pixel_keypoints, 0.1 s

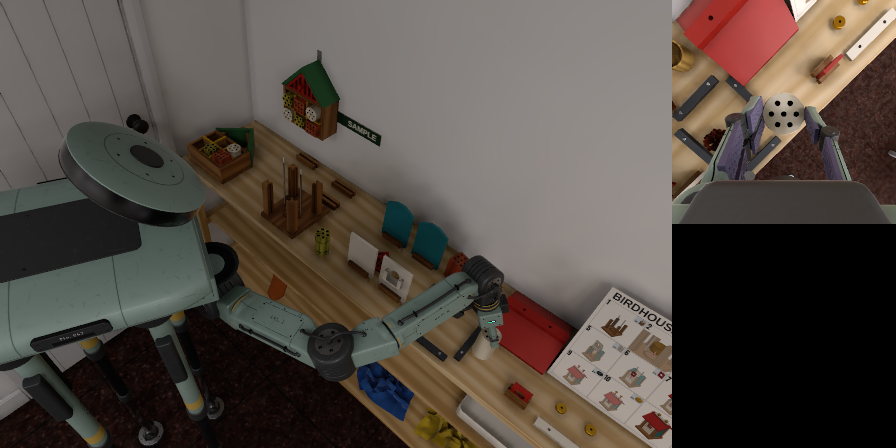R 395 275 1167, 31 66 69, 4 71 -70, 50. Base. Camera 1187, 6 -68 -73

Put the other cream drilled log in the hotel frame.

R637590513637613510645643516 B500500500
